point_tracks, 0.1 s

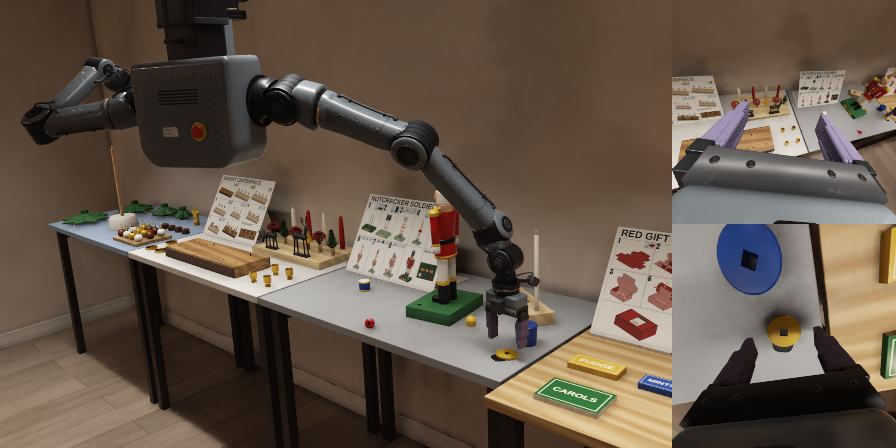R 432 286 1675, 8 96 25, 61 15 -78, 79. L -553 -409 2302, 85 33 42, 37 19 -91, 94. Base. Camera 1532, -7 -97 -23
0: (505.3, 291.9, 1.646)
1: (490.6, 331.2, 1.714)
2: (522.6, 342.3, 1.637)
10: (141.8, 90.4, 2.252)
11: (178.0, 105.3, 2.250)
12: (172.8, 104.3, 2.354)
base: (0.000, 0.000, 0.000)

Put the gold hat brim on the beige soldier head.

0: (506.2, 292.2, 1.647)
1: (491.1, 331.8, 1.714)
2: (523.1, 342.8, 1.636)
10: (141.8, 90.5, 2.252)
11: (178.0, 105.4, 2.250)
12: (172.9, 104.4, 2.354)
